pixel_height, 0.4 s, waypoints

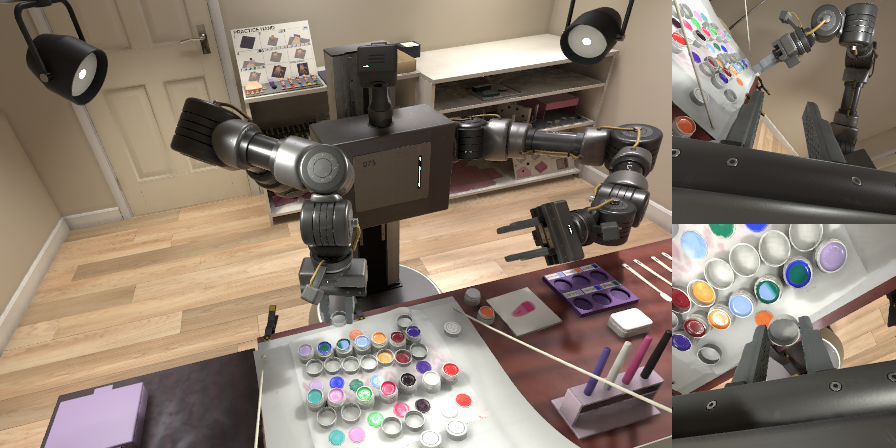R -42 560 518, 0 100 0, -99 0 13, 30. L 277 471 586, -97 0 -23, -16 -71 69, 41. Base. Camera 623, -5 57 82, 100 8 0

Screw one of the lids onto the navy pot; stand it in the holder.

R368290106517508463497 L507243151500500500500 B500500500
